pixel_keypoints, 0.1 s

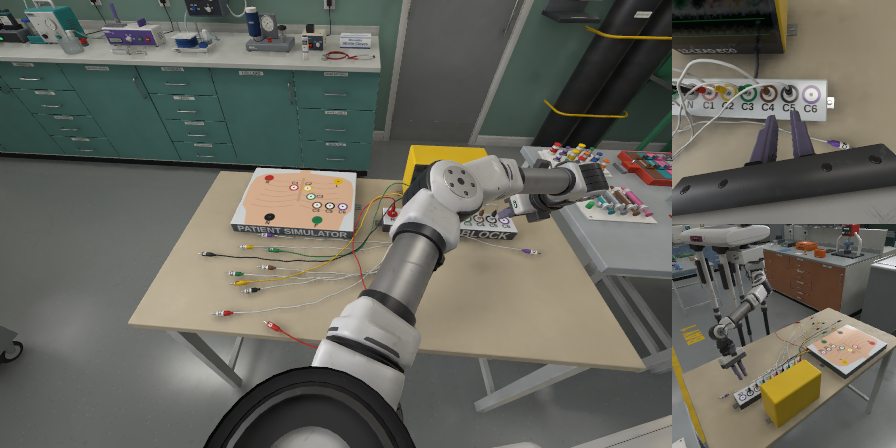R 476 -28 759, -6 25 97, 99 -13 9, 17. Base. Camera 1475, 0 -68 -74

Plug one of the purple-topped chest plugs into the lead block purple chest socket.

R711448448671491436681485444
